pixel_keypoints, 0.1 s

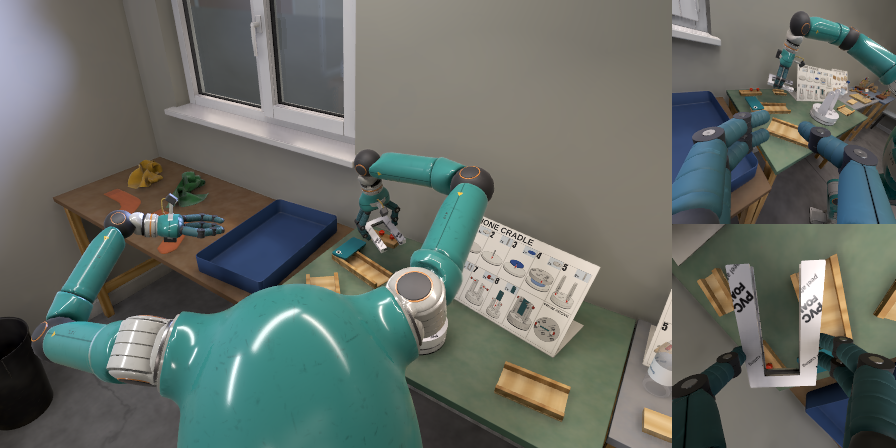R 129 12 1346, 20 73 65, -91 38 -16, 73, tips 0 -49 146, 12 42 147, -12 42 147. L -309 9 1189, 96 3 28, 26 30 -92, 31, tips 0 24 145, 12 -24 146, -12 -24 146. Base. Camera 855, -2 -85 -52

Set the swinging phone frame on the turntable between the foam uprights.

R528459475543488489525513480t500522498i500484497m500481497 L340488500388496498388488505t500503501i500498501m500498501 B500500500
